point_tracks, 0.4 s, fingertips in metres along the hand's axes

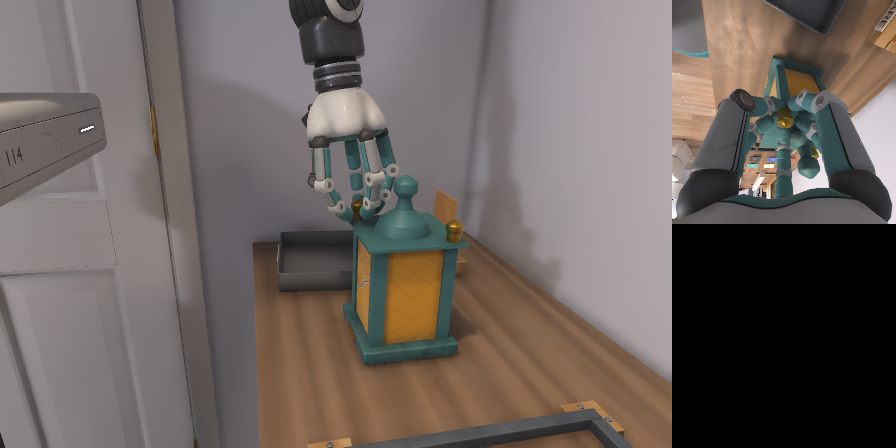R 28 -24 566, 16 96 22, 89 -4 -45, 28, tips 0 -22 146, 21 -7 147, 13 18 147, -13 17 146, -21 -6 146. Base. Camera 342, 1 -94 -34
0: (342.1, 113.0, 0.539)
1: (339.9, 206.3, 0.576)
2: (372.7, 204.1, 0.555)
3 thumb: (0.000, -0.022, 0.146)
4 index: (0.021, -0.007, 0.147)
5 middle: (0.013, 0.018, 0.147)
6 ring: (-0.013, 0.017, 0.146)
7 little: (-0.021, -0.006, 0.146)
base: (0.000, 0.000, 0.000)

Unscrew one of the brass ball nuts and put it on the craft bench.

0: (341.6, 112.9, 0.539)
1: (351.0, 203.3, 0.583)
2: (361.0, 206.9, 0.548)
3 thumb: (0.000, -0.018, 0.146)
4 index: (0.016, -0.005, 0.147)
5 middle: (0.010, 0.014, 0.146)
6 ring: (-0.010, 0.013, 0.146)
7 little: (-0.016, -0.005, 0.146)
